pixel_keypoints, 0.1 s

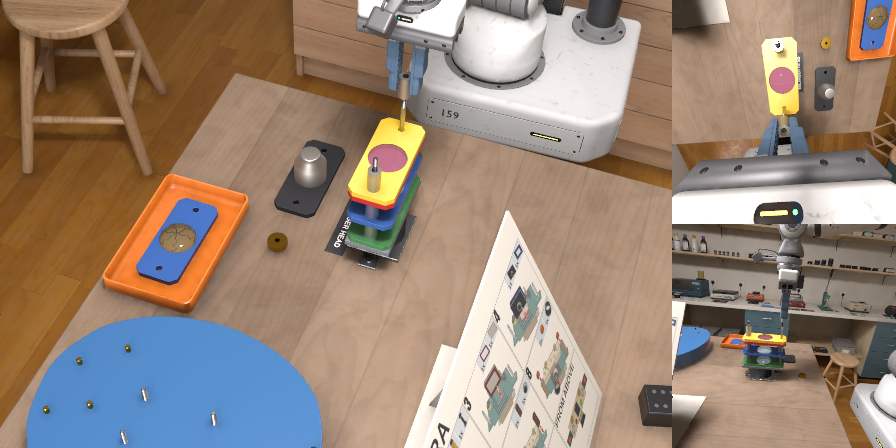R 82 -169 1175, -1 65 76, -94 -27 22, 15. Camera 1011, 2 -64 -76

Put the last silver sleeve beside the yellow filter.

R575160501576289502560282499
